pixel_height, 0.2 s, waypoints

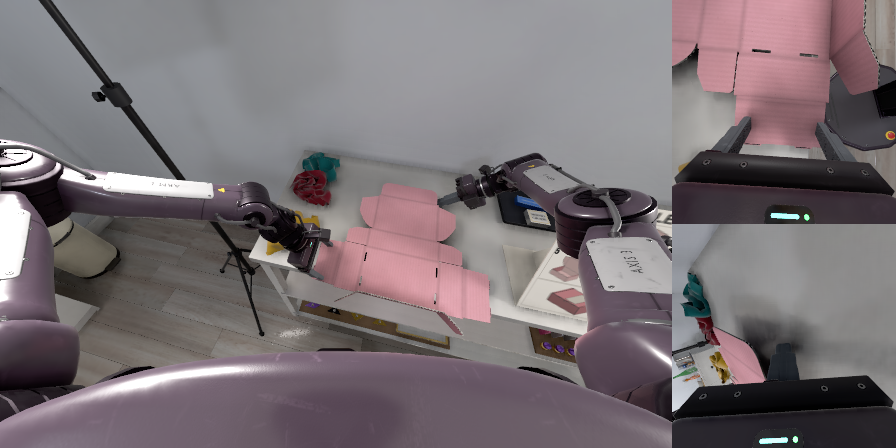R 360 590 510, -68 71 17, 69 70 -18, 0. L -35 587 291, 45 89 3, -25 16 -96, 90. Base. Head 0 54. Camera 611, 0 81 58, 100 0 0

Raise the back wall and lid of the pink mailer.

R434199032500500500501 L323259018502500500501 B500500500
